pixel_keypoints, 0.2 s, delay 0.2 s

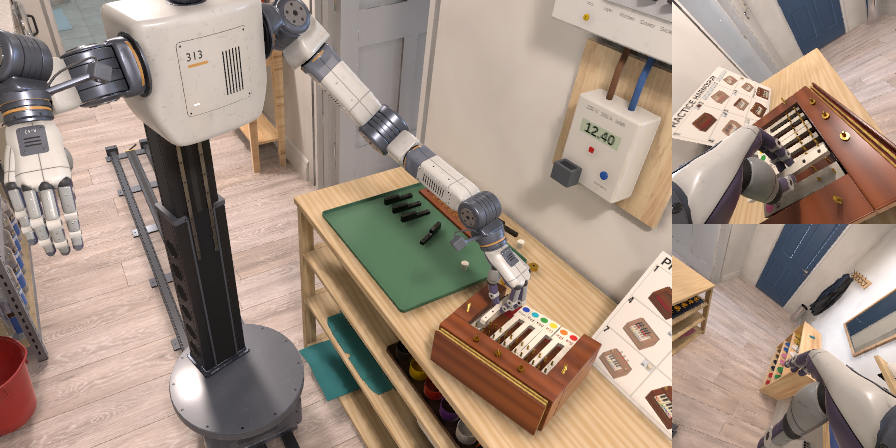R -374 -8 788, -1 79 61, 38 57 -73, 96, tips 15 -12 123, 21 106 124, 4 106 125, -13 107 122, -28 104 102. L 373 180 1260, -1 82 57, -70 -41 58, 7, tips 15 -34 124, 23 -56 125, 6 -57 125, -10 -42 56, -22 -42 51. Base. Camera 1056, 0 -79 -61

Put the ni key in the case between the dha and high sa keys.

R209378501 L672559503659618501667624505t502483494i498509497m499508497r500501500l501501500 B500500500
